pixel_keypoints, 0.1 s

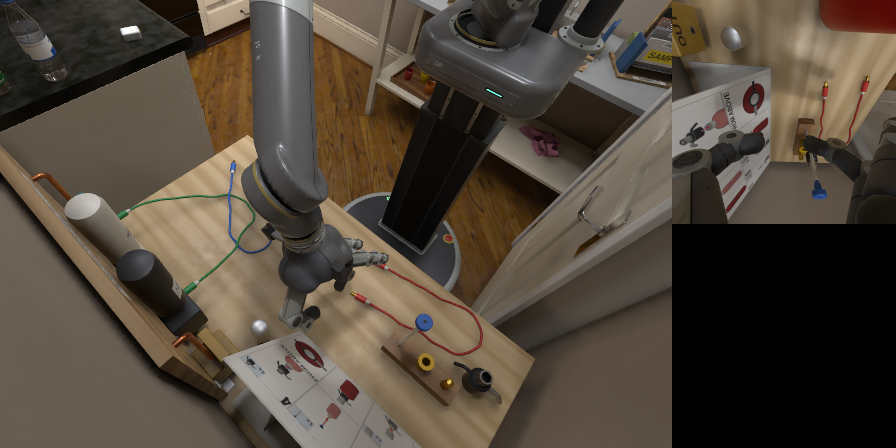R -15 137 623, 16 67 72, 65 -63 43, 46, tips 0 -35 158, 30 125 157, 0 34 160, -30 124 157. Camera 792, 8 -53 -84

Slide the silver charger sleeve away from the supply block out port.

R453549581455630561484593561t500500500i500500500m500500500r500500500
